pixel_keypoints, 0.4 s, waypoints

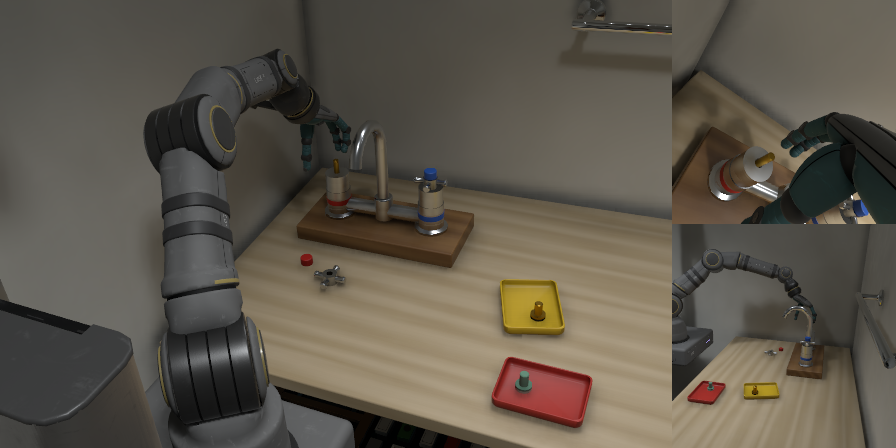R -21 -122 1297, 8 84 53, 67 -44 59, 73, tips 12 -4 105, 18 82 105, 3 82 105. Base. Camera 763, -8 -84 -54

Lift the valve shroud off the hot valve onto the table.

R491296520478403522515375517t500500500i500500500m500501500 B500500500
